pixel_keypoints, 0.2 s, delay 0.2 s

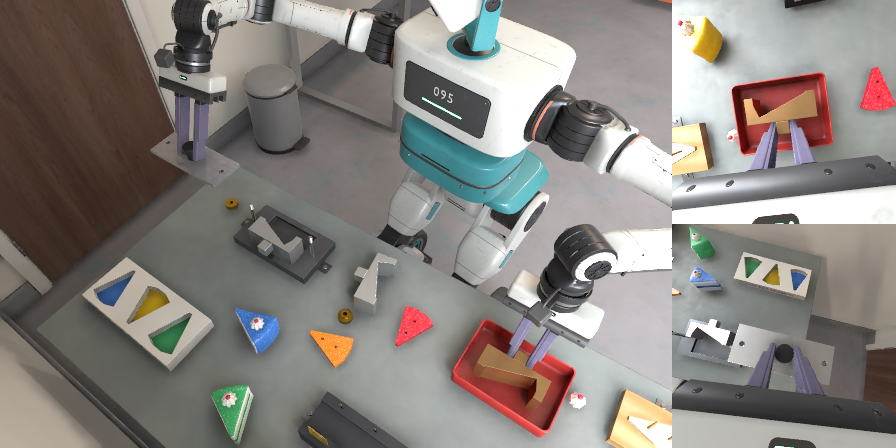R -298 -151 971, -17 86 48, -86 -37 34, 31. L 317 232 812, -8 75 66, -80 -45 41, 22. Camera 832, -5 -63 -78

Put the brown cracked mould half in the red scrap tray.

R356302499359391504351386494 L708636504663684510700716497
